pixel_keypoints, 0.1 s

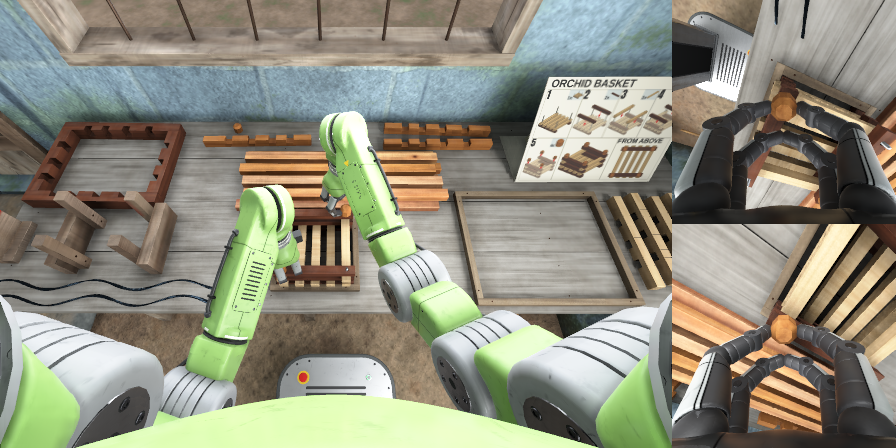R 16 -55 826, 0 46 89, -84 48 -25, 23, tips 19 -19 147, 18 20 146, -18 5 142, -18 -5 142. L -118 95 747, -1 47 88, -37 -82 43, 23, tips 18 19 146, 18 -20 146, -18 -6 141, -18 5 141. Base. Head 0 62. Camera 1615, 0 -47 -88

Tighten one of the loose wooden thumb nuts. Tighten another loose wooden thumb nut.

R508427503513466497502469507t500524489i500468485m500483490r500517490 L442533496451555493450572500t500473488i500537481m500520489r500480489 B500500500 E500500
